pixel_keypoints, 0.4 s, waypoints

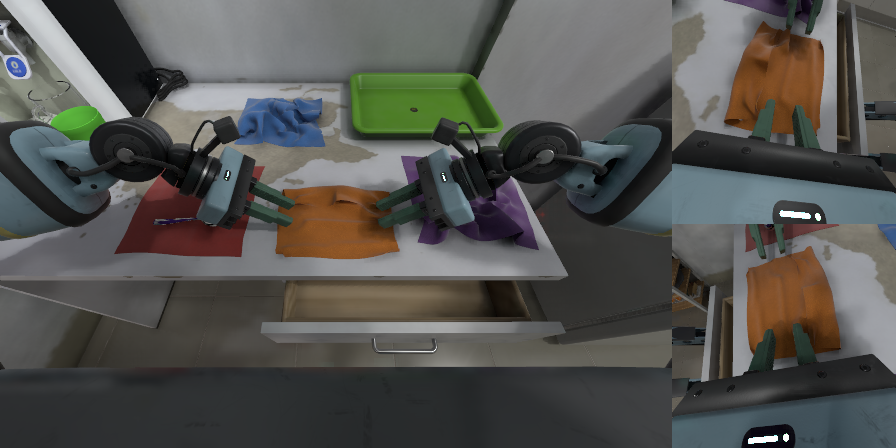R 85 -19 409, -77 34 54, 0 -84 54, 26. L -87 -21 411, 76 35 55, 1 84 -54, 26. Base. Head 0 57. Camera 497, 0 -54 -84

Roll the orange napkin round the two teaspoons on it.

R629454438553519445550483449 L368452441444517446448481450 B500500500 E499499
